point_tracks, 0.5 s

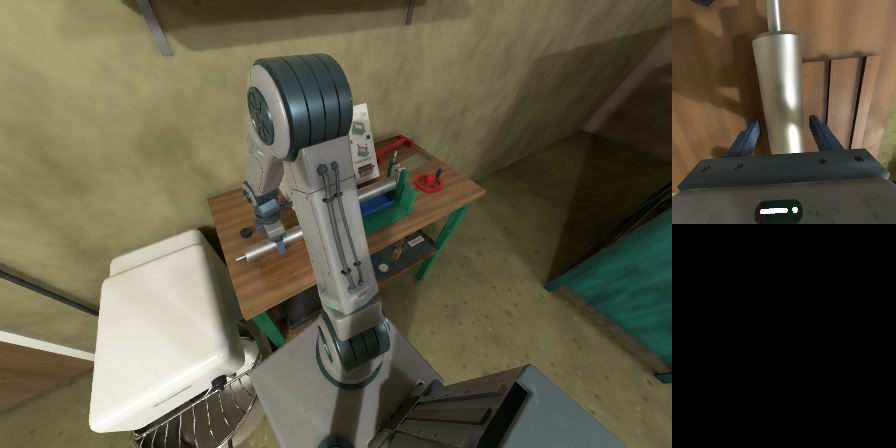R -193 57 741, -1 65 76, 50 66 -56, 72. Base. Head -38 50. Camera 635, 0 -65 -76
0: (268.6, 215.9, 0.649)
1: (271.7, 230.7, 0.766)
2: (281.6, 250.3, 0.715)
base: (0.000, 0.000, 0.000)
head: (-0.668, 0.868)

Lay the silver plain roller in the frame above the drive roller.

0: (268.1, 216.8, 0.651)
1: (271.3, 231.5, 0.768)
2: (281.2, 251.2, 0.717)
